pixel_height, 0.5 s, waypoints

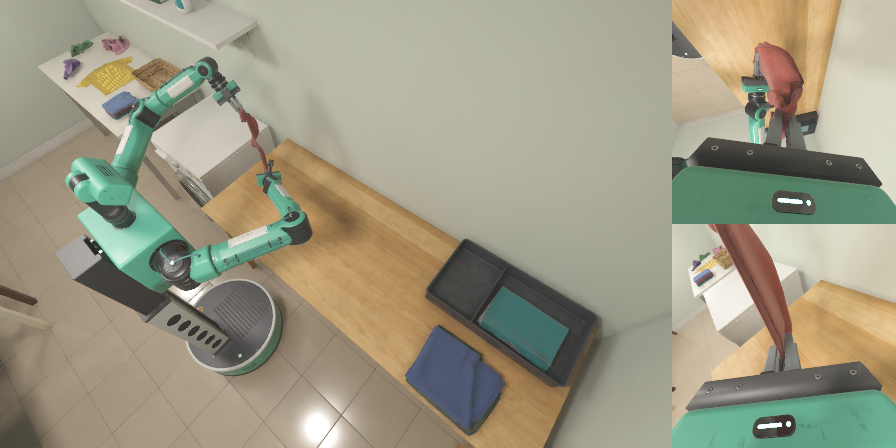R -446 1174 1062, -34 46 82, 94 19 29, 4. L -482 876 1146, 45 84 -29, 82 -27 49, 7. Base. Camera 1415, -7 84 53, 100 8 0

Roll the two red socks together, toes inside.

R266171242485516532497 L241111538499499499501 B500500500
